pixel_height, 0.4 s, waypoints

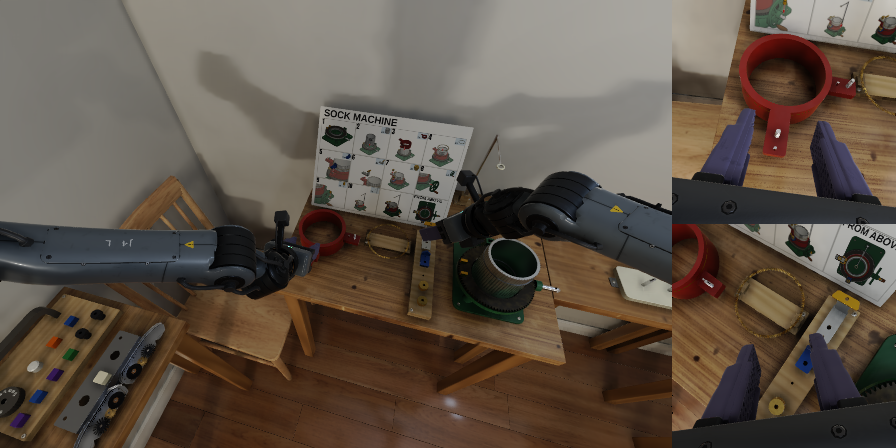R 231 546 393, -30 85 44, 88 7 47, 44. L -77 584 374, 22 67 70, 95 0 -30, 50. Base. Camera 714, 0 80 60, 100 0 0

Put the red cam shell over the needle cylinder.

R385228119517448512504 L304247115500501499500
